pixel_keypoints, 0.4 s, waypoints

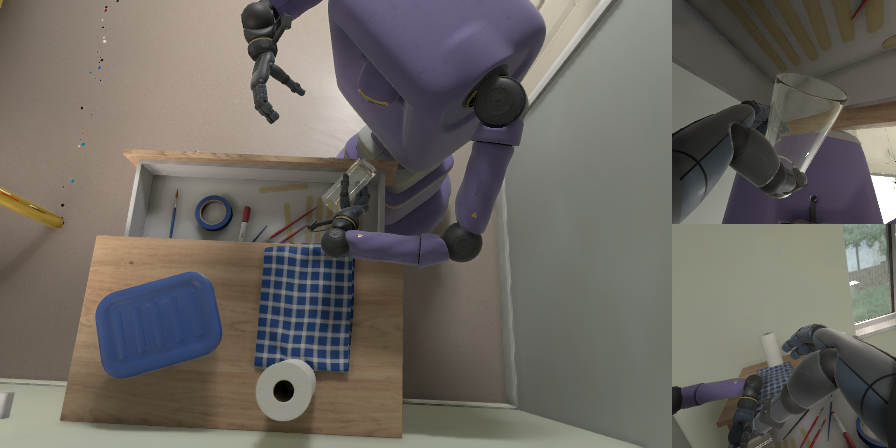R -109 -266 996, 63 73 27, -56 67 -49, 83, tips 17 -11 104, 26 92 107, 7 92 107. L 46 -110 1193, 2 -98 19, -58 -16 -80, 54, tips 17 -7 106, 26 -76 107, 7 -76 107. Camera 1143, 0 -28 -96

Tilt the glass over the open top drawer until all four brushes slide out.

R413252500 L530496500521426501534432491t501473495i500521496m500512499
